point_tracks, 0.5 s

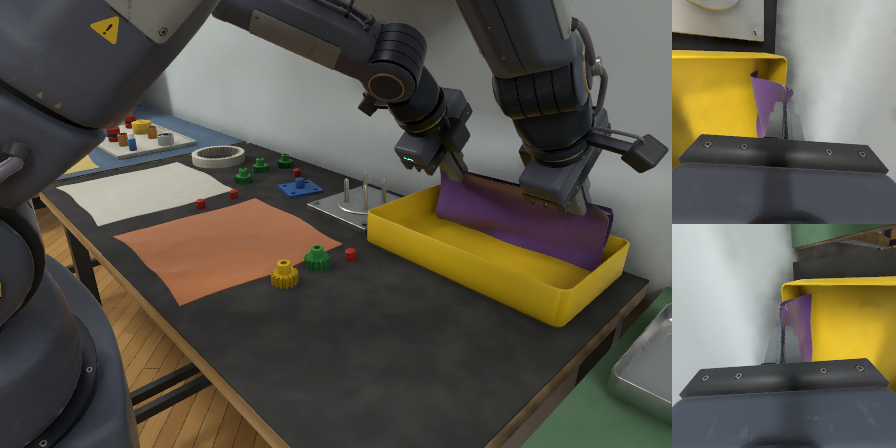R 302 -28 600, 51 48 71, -55 82 -16, 3. L 182 -81 724, 51 48 71, 54 -82 17, 3. Base. Camera 1144, -1 -91 -41
0: (560.4, 143.2, 0.514)
1: (581.7, 193.2, 0.602)
2: (573.1, 208.2, 0.598)
10: (425.8, 118.2, 0.638)
11: (459.7, 162.9, 0.726)
12: (451.9, 175.4, 0.722)
base: (0.000, 0.000, 0.000)

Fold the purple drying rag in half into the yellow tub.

0: (549.7, 159.2, 0.509)
1: (571.1, 210.8, 0.596)
2: (562.9, 224.6, 0.592)
10: (417.1, 130.1, 0.633)
11: (450.8, 176.1, 0.720)
12: (442.6, 188.5, 0.715)
